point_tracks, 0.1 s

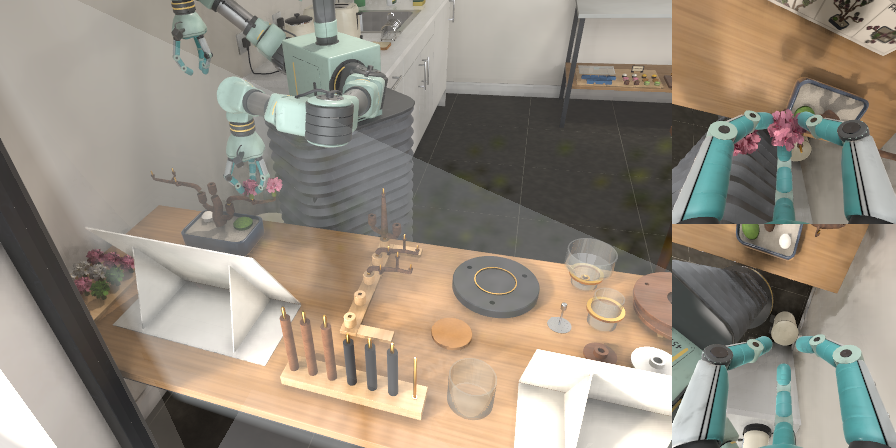R -391 -443 1391, 8 82 57, -82 -26 50, 33, tips 0 -24 146, 21 12 146, -21 12 146. L -218 -99 1256, 3 82 57, -88 30 -38, 33, tips 0 26 146, 20 -11 146, -22 -12 146. Base. Camera 1577, -8 -82 -57
0: (186.9, 22.9, 1.323)
1: (204.0, 68.2, 1.378)
2: (191.4, 66.3, 1.405)
3: (0.000, -0.024, 0.146)
4: (0.021, 0.012, 0.146)
5: (-0.021, 0.012, 0.146)
10: (243.8, 141.9, 1.187)
11: (240.4, 187.4, 1.246)
12: (259.7, 181.9, 1.266)
13: (0.000, 0.026, 0.146)
14: (0.020, -0.011, 0.146)
15: (-0.022, -0.012, 0.146)
base: (0.000, 0.000, 0.000)

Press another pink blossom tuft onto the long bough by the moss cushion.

0: (186.8, 22.9, 1.323)
1: (204.0, 68.2, 1.378)
2: (191.3, 66.3, 1.404)
5: (-0.022, 0.012, 0.146)
10: (244.4, 145.4, 1.192)
11: (243.7, 189.7, 1.254)
12: (257.6, 185.7, 1.269)
13: (-0.001, 0.008, 0.138)
14: (0.004, 0.001, 0.137)
15: (-0.002, 0.003, 0.135)
